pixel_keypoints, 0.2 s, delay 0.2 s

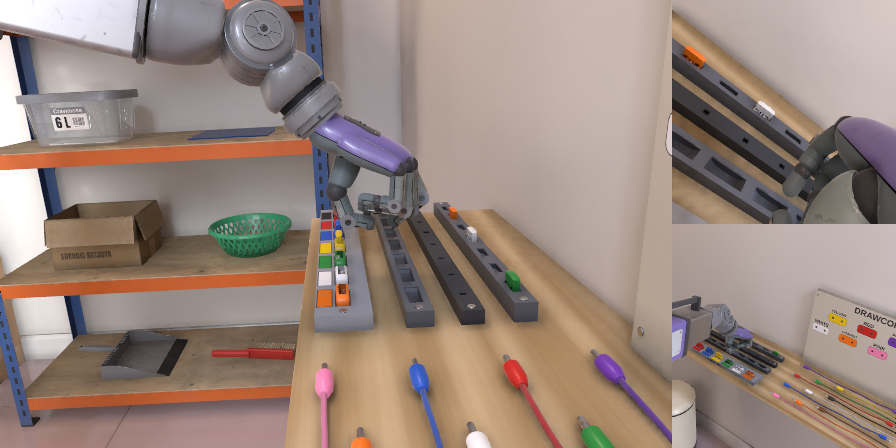R 49 9 567, 7 96 28, 100 -5 -7, 0, tips 17 34 104, 19 62 105, 7 37 86, -8 32 78, -18 32 70. Base. Camera 212, -5 -96 -28

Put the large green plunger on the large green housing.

R630349362620540371641538370t500500499i500500500m500500500r499499499l500500500 B500500500
